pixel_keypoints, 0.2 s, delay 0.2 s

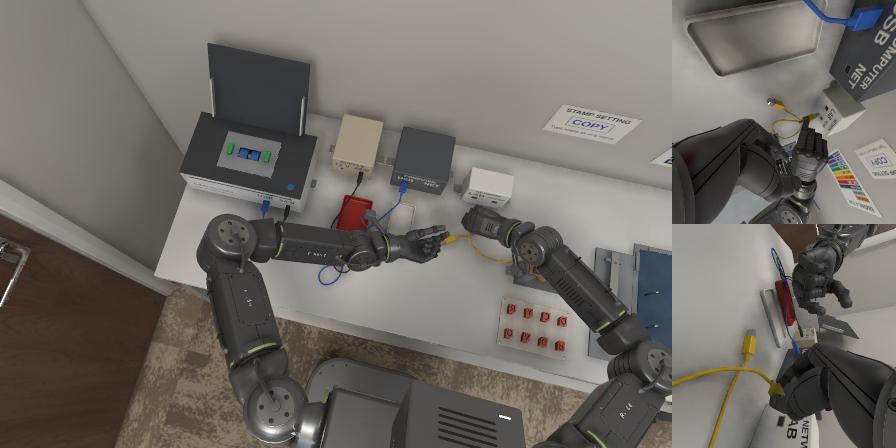R 331 -13 1167, 2 -28 96, -98 -21 -4, 3, tips 13 28 104, 14 50 105, 5 38 53, -8 36 47, -18 35 43. L 240 18 1079, 89 -38 -27, -41 -39 -83, 13, tips 13 -21 104, 12 -57 106, 6 -37 62, -9 -34 56, -18 -33 50. Base. Camera 1159, 1 -31 -95

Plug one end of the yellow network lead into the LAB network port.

R648506513638486511632484511t502519493i502481492m500500501r500500500l500500500 L556539500603507503607513498t500500500i500501500m500500500r500500499l500500500 B500500500
